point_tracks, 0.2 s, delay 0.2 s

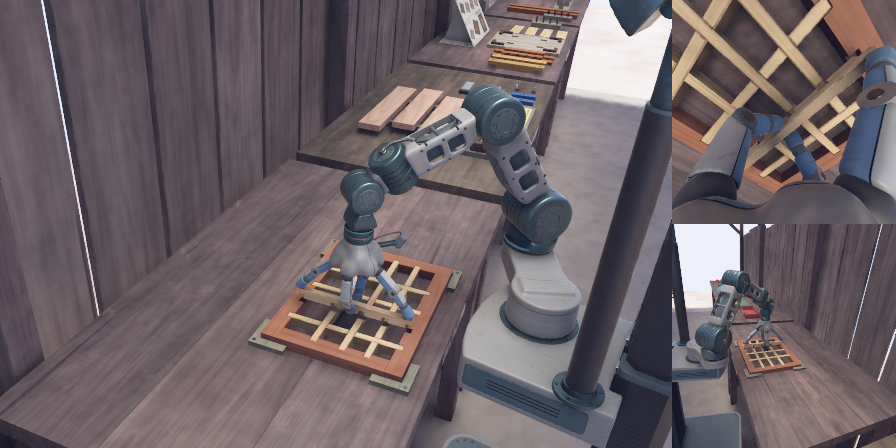R 36 166 1357, -5 87 49, -39 43 -81, 8, tips 0 -14 156, 121 0 140, 0 13 157, -121 0 140. Base. Camera 876, 4 -86 -50
0: (356.1, 253.8, 1.299)
1: (354.7, 298.8, 1.369)
2: (349.9, 305.8, 1.346)
3: (0.000, -0.014, 0.156)
4: (0.121, 0.000, 0.140)
5: (0.000, 0.013, 0.157)
6: (-0.121, 0.000, 0.140)
base: (0.000, 0.000, 0.000)

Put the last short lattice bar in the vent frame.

0: (356.1, 255.6, 1.301)
1: (354.1, 301.6, 1.367)
2: (350.6, 306.7, 1.350)
3: (0.000, 0.004, 0.145)
4: (0.115, 0.000, 0.145)
5: (0.000, -0.016, 0.137)
6: (-0.115, 0.000, 0.145)
